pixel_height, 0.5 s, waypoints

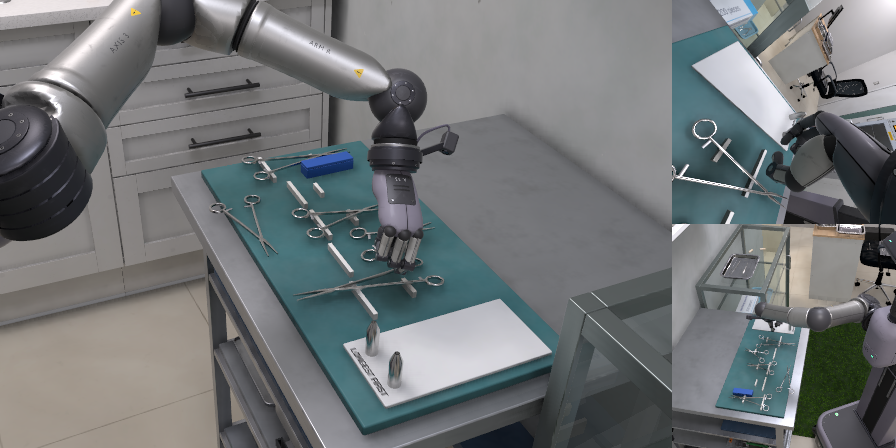R 86 579 792, -18 98 3, 20 6 -98, 6, tips 15 26 90, 15 52 91, 5 36 62, -9 34 56. Base. Camera 664, 2 55 83, 100 -3 0

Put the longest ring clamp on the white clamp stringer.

R391258077500507481499t500500500i500500500m500500500r500500499 B501499500
